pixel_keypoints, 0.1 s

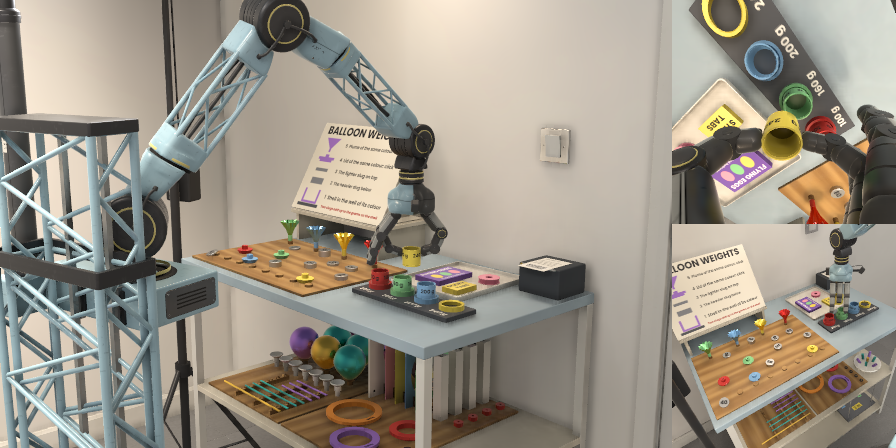R 181 74 1999, 1 98 21, -100 0 4, 39, tips 0 -34 157, 30 95 176, 0 28 159, -30 95 176. Camera 584, -1 -98 -20

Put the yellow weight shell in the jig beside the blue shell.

R585476479594551479575551479t500505498i500500500m500493497r500500500
